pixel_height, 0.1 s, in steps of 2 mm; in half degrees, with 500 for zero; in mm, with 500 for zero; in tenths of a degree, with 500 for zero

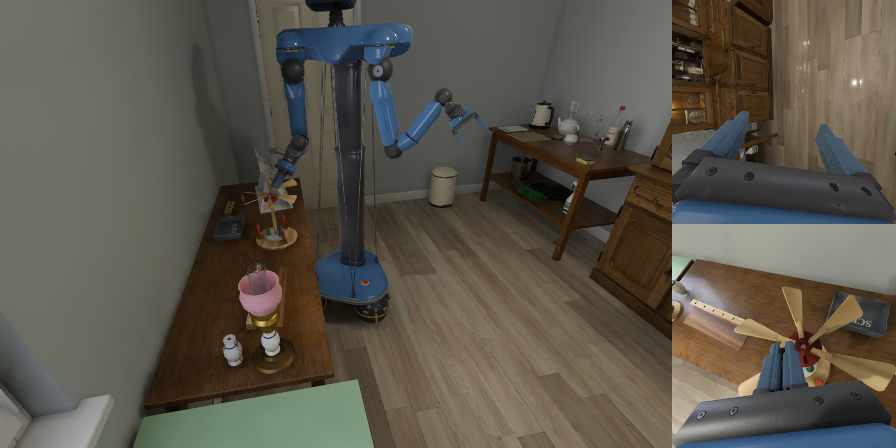R -310 607 1416, -53 74 -41, -61 0 79, 7. L 602 439 1488, 65 73 -21, -74 67 8, 94. Base. Camera 1668, -2 50 86, 100 5 0

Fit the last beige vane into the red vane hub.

R274185530500500500493 L474135614 B500500500
